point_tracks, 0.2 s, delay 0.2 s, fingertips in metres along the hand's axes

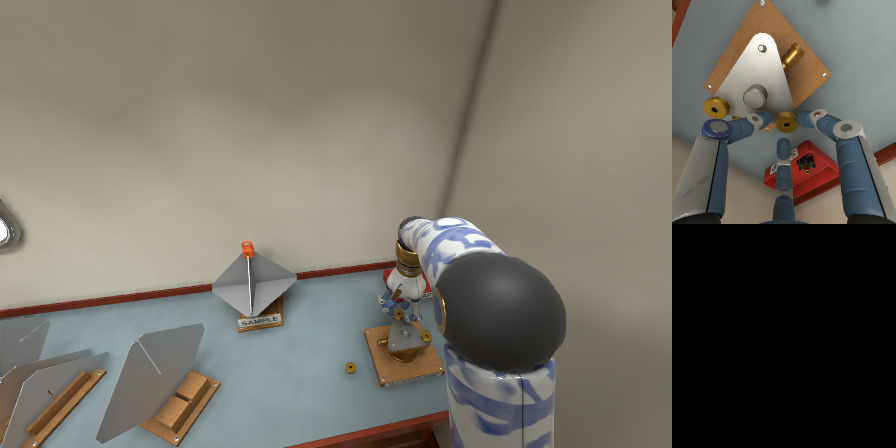R 172 232 676, 1 84 54, -40 -49 78, 34, tips 0 -25 146, 21 13 146, -22 12 146. Base. Camera 669, 0 -84 -54
0: (406.2, 277.4, 0.611)
1: (406.3, 318.3, 0.655)
2: (394.1, 303.0, 0.696)
3 thumb: (0.000, -0.025, 0.146)
4 index: (0.021, 0.013, 0.146)
5 middle: (-0.022, 0.012, 0.146)
base: (0.000, 0.000, 0.000)

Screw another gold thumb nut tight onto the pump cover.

0: (406.1, 277.3, 0.611)
1: (410.3, 312.7, 0.669)
2: (389.7, 307.8, 0.683)
3 thumb: (0.000, -0.025, 0.147)
4 index: (0.021, 0.012, 0.146)
5 middle: (-0.021, 0.012, 0.147)
